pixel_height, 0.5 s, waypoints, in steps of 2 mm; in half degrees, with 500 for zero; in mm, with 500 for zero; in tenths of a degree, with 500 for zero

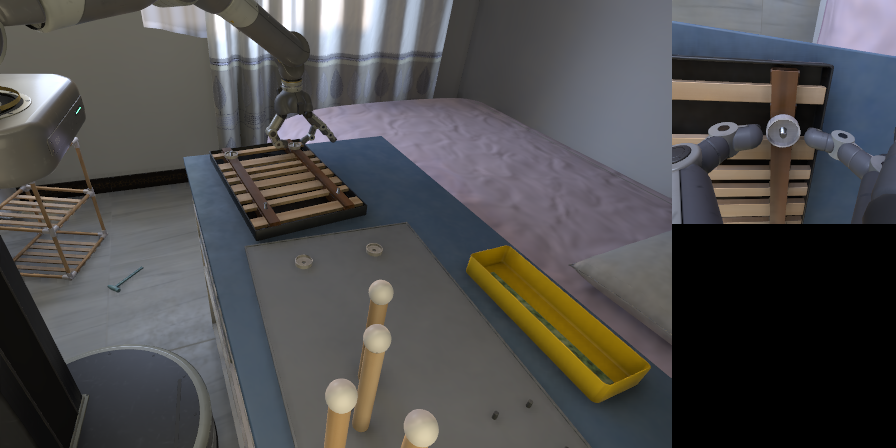R -93 540 1190, 5 100 2, 89 -5 46, 43, tips 0 -34 158, 30 122 160, 0 32 160, -30 121 160. Base. Camera 1366, 4 57 82, 100 -7 0

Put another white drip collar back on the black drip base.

R300138433500501500501t500500500i500504497m500500500r500504497 B500500500
